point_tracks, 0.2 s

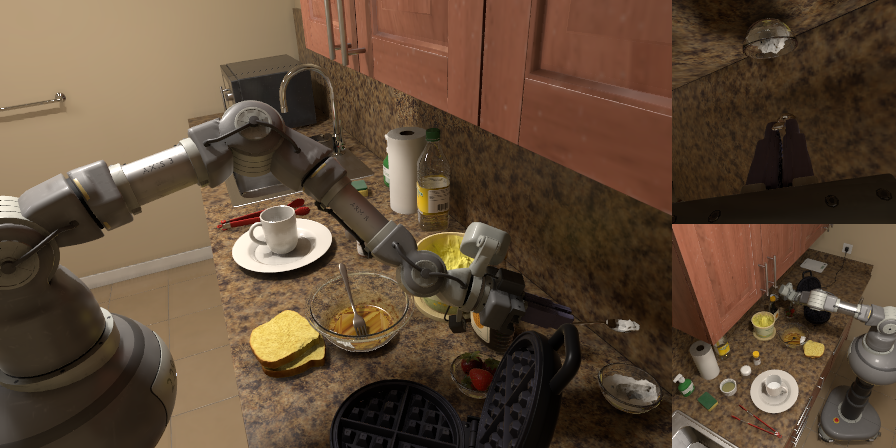R 344 144 711, 95 30 -4, 19 -49 85, 7. Camera 667, -10 -87 -49
0: (483.9, 293.2, 0.715)
1: (561.8, 322.8, 0.699)
2: (557.8, 311.0, 0.722)

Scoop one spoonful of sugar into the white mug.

0: (459.2, 266.5, 0.707)
1: (536.9, 294.3, 0.695)
2: (534.4, 285.9, 0.712)
